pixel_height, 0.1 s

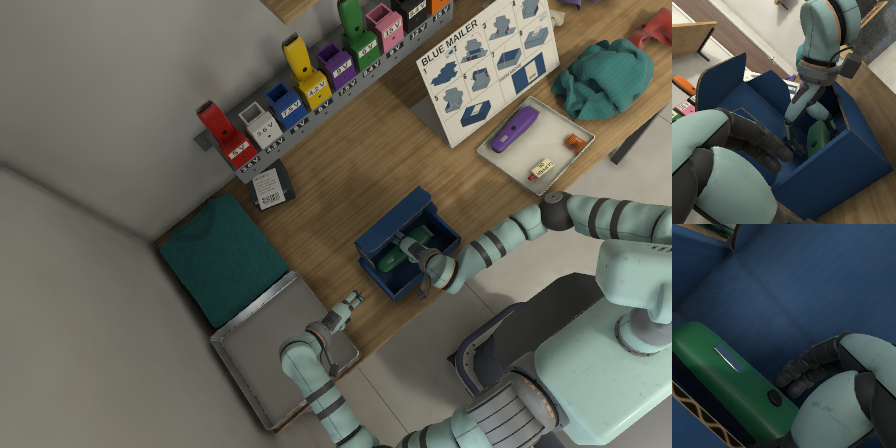R -51 1236 372, -22 94 27, -60 -35 72, 50, tips 13 8 105, 18 70 105, 3 71 105. L -180 1148 197, 26 91 34, -55 42 -72, 53, tips 13 -6 105, 18 -72 106, 4 -72 105. Base. Camera 1268, -18 92 34, 98 19 0

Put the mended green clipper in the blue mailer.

R403247038512500511488t500512499i499493500m500496500 L353308119500500500501t500500499i500500500m500499500
